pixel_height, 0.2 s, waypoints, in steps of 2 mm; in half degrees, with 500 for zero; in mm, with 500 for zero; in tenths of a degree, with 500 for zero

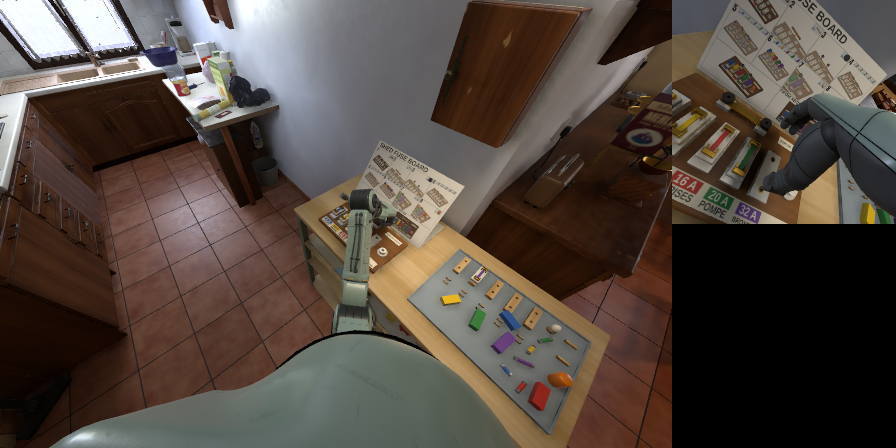R 162 692 577, 0 100 0, 78 0 63, 88, tips 19 2 149, 31 110 150, 8 110 150, -13 49 76. Base. Camera 1614, 0 76 65, 100 0 0

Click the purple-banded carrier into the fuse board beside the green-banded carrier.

R387232460499500500501t500499500i500501500m500501500r500500502
